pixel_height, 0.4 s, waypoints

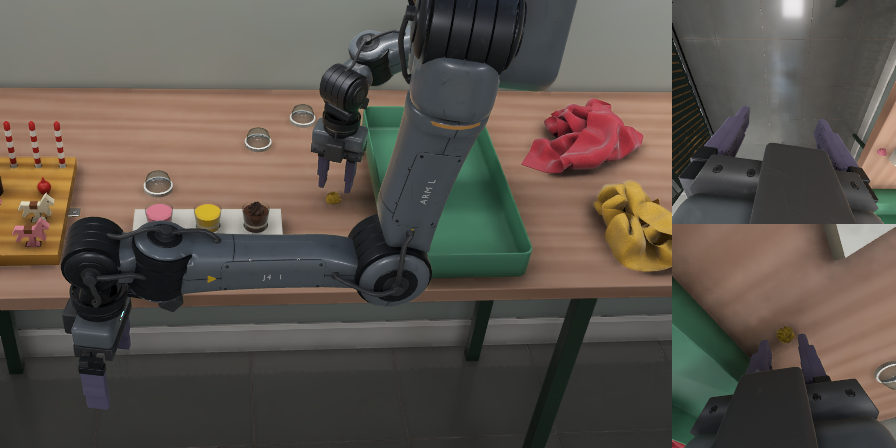R 76 1083 1406, 0 100 0, -97 0 25, 40. L -234 971 824, 0 100 0, 8 0 100, 94. Base. Camera 1132, 5 64 76, 100 -7 0

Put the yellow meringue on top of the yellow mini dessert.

R333192019 B500500500
